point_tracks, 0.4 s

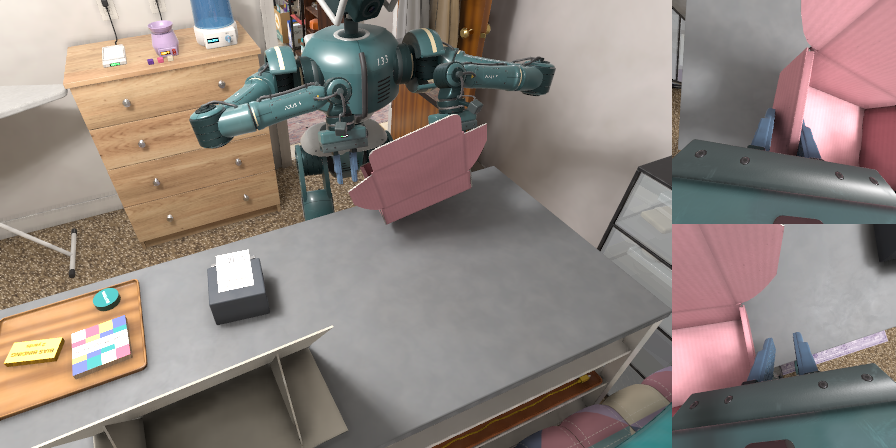R 28 -115 1097, 12 93 34, -97 19 -17, 26. L 309 -168 1146, 15 94 31, -96 21 -18, 26. Base. Camera 805, -3 -75 -66
0: (340.6, 128.1, 1.056)
1: (355.2, 175.1, 1.101)
2: (337.2, 178.2, 1.094)
10: (450.8, 111.3, 1.109)
11: (446.0, 160.0, 1.142)
12: (462.0, 156.7, 1.150)
base: (0.000, 0.000, 0.000)

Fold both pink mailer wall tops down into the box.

0: (340.5, 128.3, 1.056)
1: (355.1, 175.2, 1.101)
2: (337.1, 178.4, 1.094)
10: (448.1, 130.9, 1.084)
11: (447.5, 180.7, 1.104)
12: (463.1, 176.7, 1.114)
